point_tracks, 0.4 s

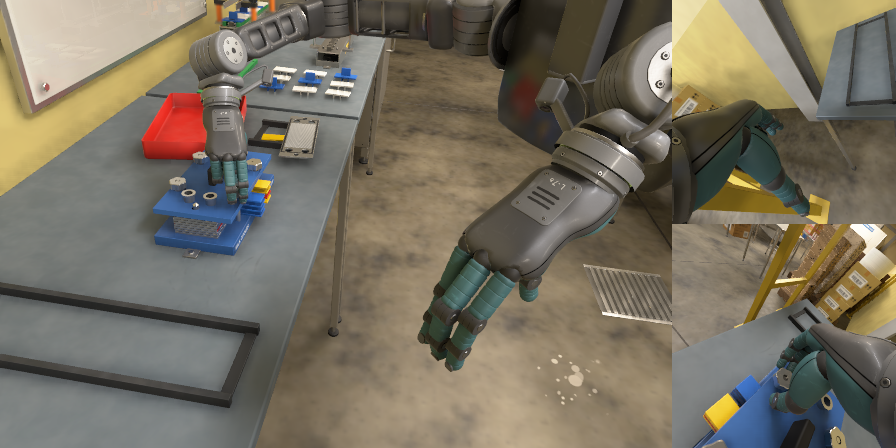R -171 -61 876, -5 82 57, 18 57 -80, 37, tips 15 21 124, 24 72 126, 6 73 125, -10 42 60. L 129 77 444, -5 83 56, 85 -26 46, 96, tips 15 12 123, 21 -106 124, 4 -106 125, -12 -107 122. Base. Camera 533, 5 -83 -56
0: (230.8, 122.9, 0.808)
1: (235.4, 179.5, 0.899)
2: (236.2, 196.5, 0.854)
3: (0.015, 0.021, 0.124)
4: (0.024, 0.072, 0.126)
5: (0.006, 0.073, 0.125)
6: (-0.010, 0.042, 0.060)
10: (518.4, 192.4, 0.377)
11: (527.7, 289.5, 0.471)
12: (432.7, 334.7, 0.417)
13: (0.015, 0.012, 0.123)
14: (0.021, -0.106, 0.124)
15: (0.004, -0.106, 0.125)
16: (-0.012, -0.107, 0.122)
base: (0.000, 0.000, 0.000)

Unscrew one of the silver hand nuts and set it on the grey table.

0: (231.1, 123.1, 0.810)
1: (245.7, 181.8, 0.897)
2: (226.7, 195.4, 0.857)
3: (0.016, 0.022, 0.124)
4: (0.024, 0.071, 0.125)
5: (0.006, 0.070, 0.126)
6: (-0.010, 0.040, 0.065)
10: (518.4, 192.4, 0.376)
11: (527.8, 289.6, 0.470)
12: (432.7, 334.9, 0.416)
